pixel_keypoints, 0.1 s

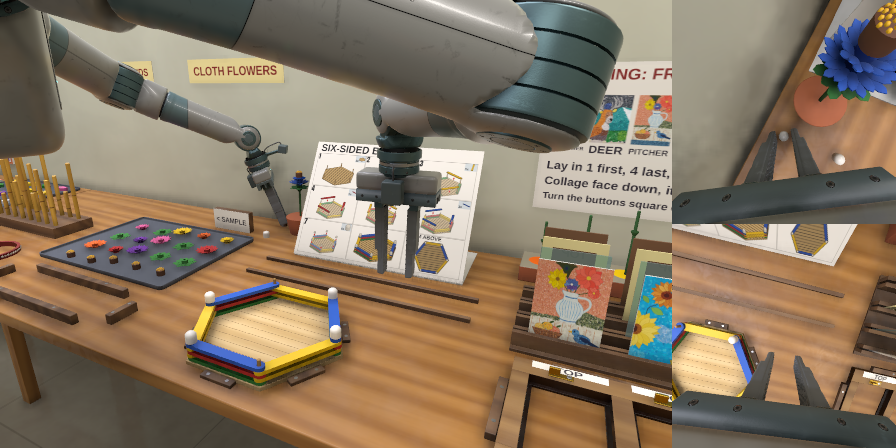R 102 73 762, 1 95 32, 92 11 -36, 36. L -160 -16 1338, 35 87 34, 13 32 -94, 27. Base. Camera 440, -1 -95 -32

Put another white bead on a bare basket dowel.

R560462500543559500575566500 L430440501446497501446490501 B500500500
